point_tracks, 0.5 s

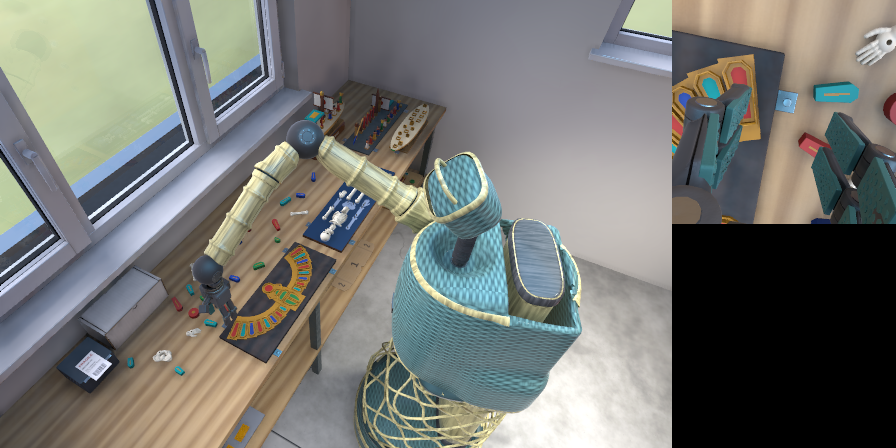R -376 291 1455, -1 68 73, -83 -41 38, 60. Base. Camera 1348, 1 -68 -73
0: (214.3, 290.3, 1.368)
1: (230.2, 317.0, 1.440)
2: (212.5, 305.1, 1.470)
base: (0.000, 0.000, 0.000)

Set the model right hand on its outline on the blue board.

0: (191.9, 294.3, 1.358)
1: (205.0, 323.9, 1.423)
2: (195.4, 306.3, 1.468)
base: (0.000, 0.000, 0.001)
